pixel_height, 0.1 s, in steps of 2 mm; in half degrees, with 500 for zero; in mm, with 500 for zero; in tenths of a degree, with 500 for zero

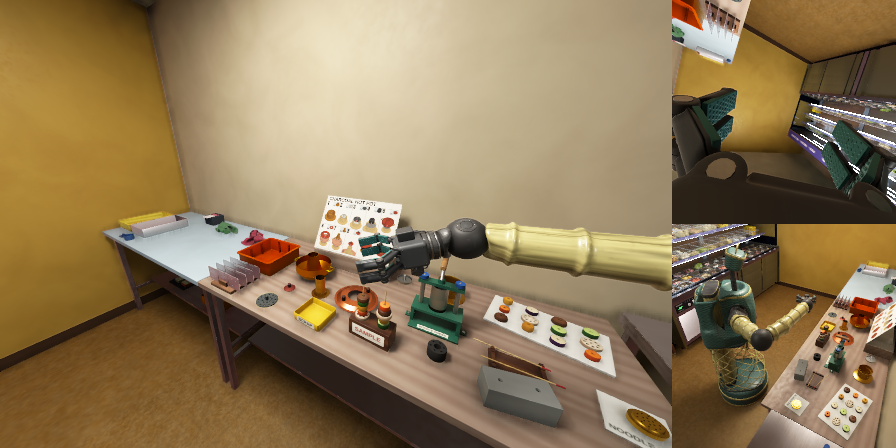R 55 248 471, -95 28 13, -13 1 -99, 112. Base. Camera 1452, 0 32 95, 100 0 0

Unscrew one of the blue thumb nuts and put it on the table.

R358258602500500500500 B510500445
